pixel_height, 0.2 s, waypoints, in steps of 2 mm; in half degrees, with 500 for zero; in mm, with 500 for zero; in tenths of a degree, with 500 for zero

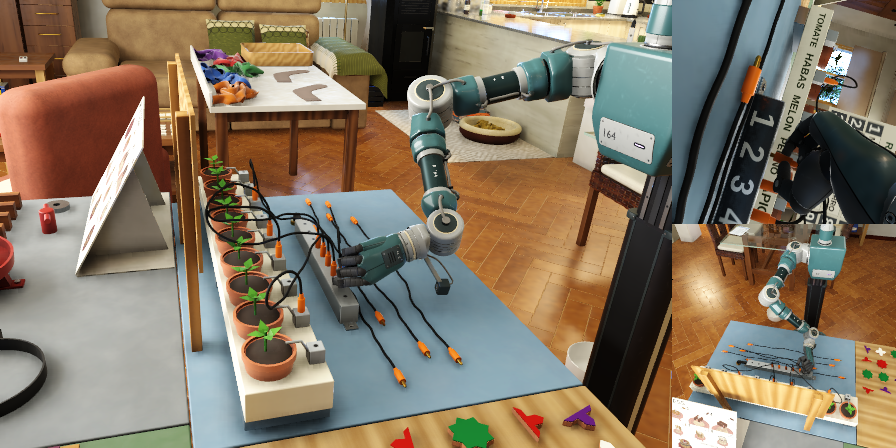R 26 555 960, -83 41 36, -43 -6 -90, 0, tips 16 36 105, 18 56 108, 6 45 63, -10 44 55, -22 42 51. Base. Camera 1414, 2 42 91, 100 -5 0

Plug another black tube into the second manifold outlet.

R334278425500489500501t505518489i504482487m500500500r500499501l500500500 B500500500
